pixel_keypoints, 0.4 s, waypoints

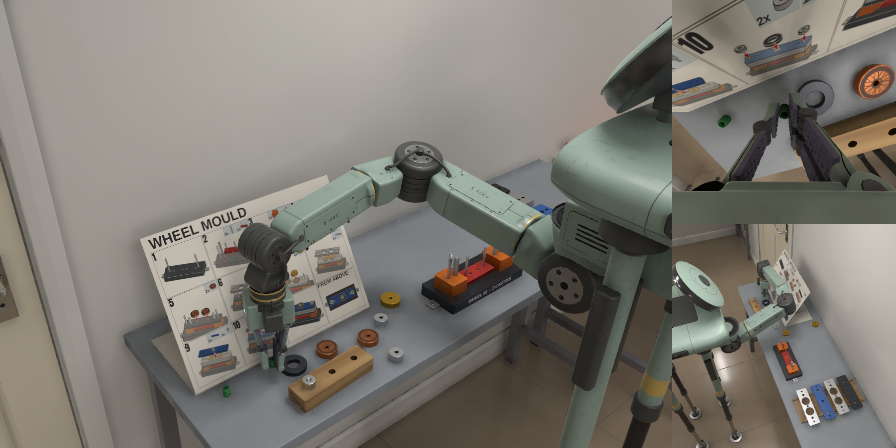R -120 251 1201, -1 86 51, 96 -14 25, 12. Base. Camera 865, 0 -86 -50

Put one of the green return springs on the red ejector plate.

R496551539490629540503628533 B500500500
